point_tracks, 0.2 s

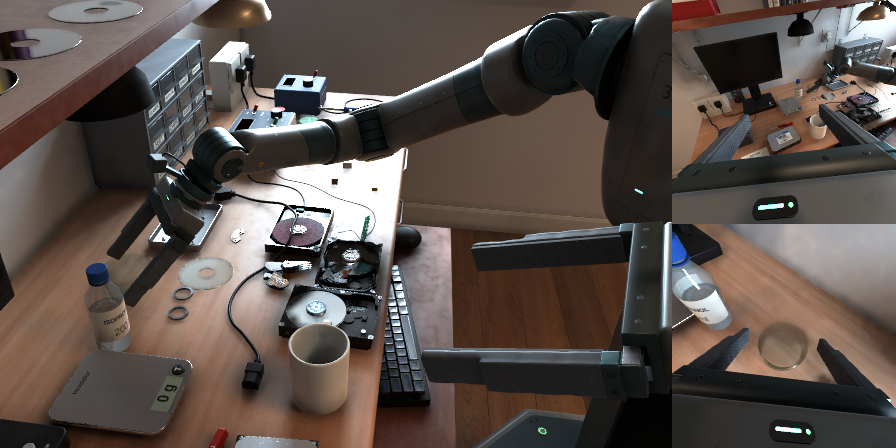R -355 84 1029, -65 75 12, -43 -50 75, 128. L 104 64 484, -84 10 54, 42 -51 75, 128. Camera 658, 1 -84 -54
0: (166.7, 219.4, 1.014)
1: (130.6, 299.6, 0.973)
2: (115.0, 249.9, 1.084)
10: (635.4, 299.0, 0.420)
11: (489.3, 252.7, 0.540)
12: (439.8, 368.6, 0.428)

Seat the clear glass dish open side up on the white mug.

0: (166.5, 219.2, 1.014)
1: (128.1, 292.0, 0.988)
2: (116.8, 255.8, 1.069)
10: (635.1, 299.3, 0.420)
11: (489.1, 252.8, 0.540)
12: (439.5, 368.7, 0.429)
